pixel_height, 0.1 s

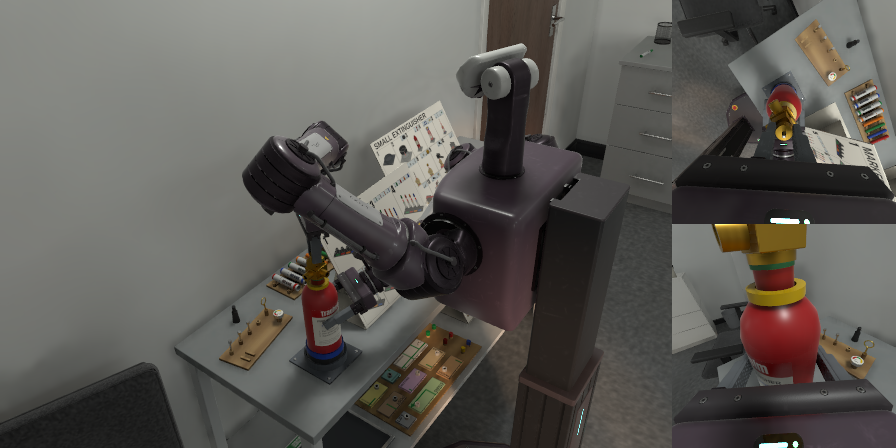R -96 934 1073, -88 34 -34, -36 0 93, 83. L -98 766 1073, -1 100 0, -28 0 96, 23. Base. Camera 1084, -4 54 84, 100 7 0

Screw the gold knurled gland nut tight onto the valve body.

R321310150500500500494 L314252318500524500490 B500500500
